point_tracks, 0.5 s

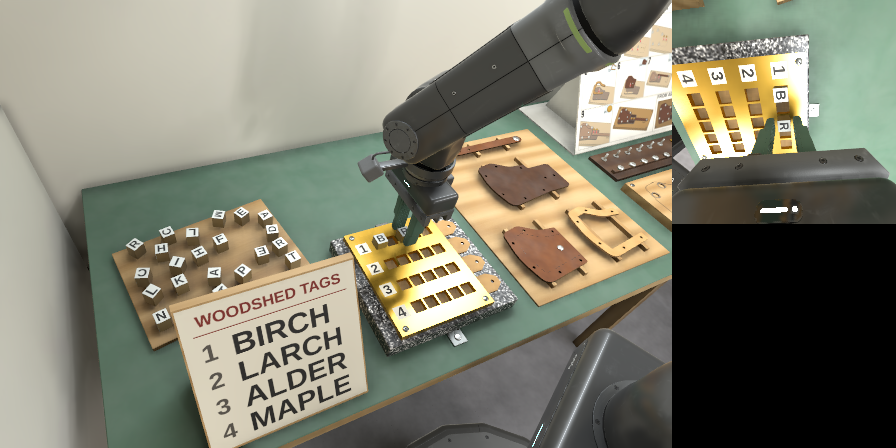R 109 9 687, -10 67 74, -41 -70 58, 26. Base. Camera 554, 10 -67 -74
0: (423.4, 171.7, 0.599)
1: (411.5, 239.5, 0.674)
2: (397.0, 218.9, 0.700)
base: (0.000, 0.000, 0.000)

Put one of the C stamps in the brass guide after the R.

0: (403.8, 156.1, 0.576)
1: (395.6, 227.0, 0.653)
2: (377.4, 207.6, 0.676)
